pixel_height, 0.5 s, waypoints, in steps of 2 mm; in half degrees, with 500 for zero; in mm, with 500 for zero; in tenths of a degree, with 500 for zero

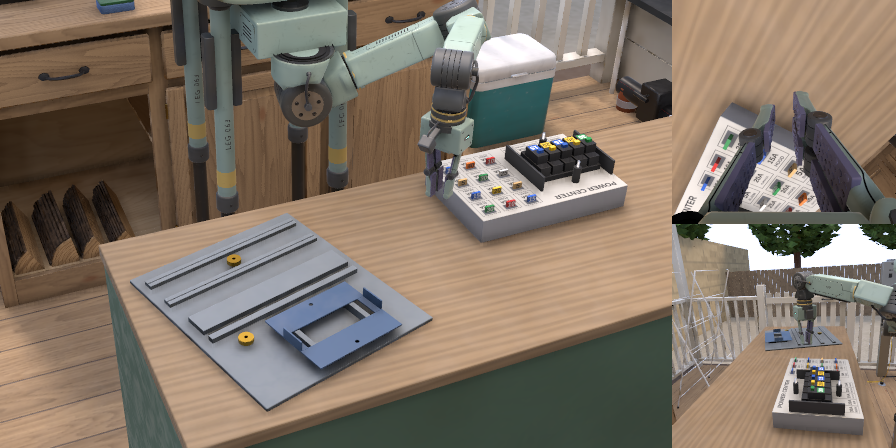R 218 1030 1639, 0 100 1, -82 -1 58, 17. Base. Camera 2005, 1 56 83, 100 -2 0

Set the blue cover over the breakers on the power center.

R412217487500434500500 B500500500
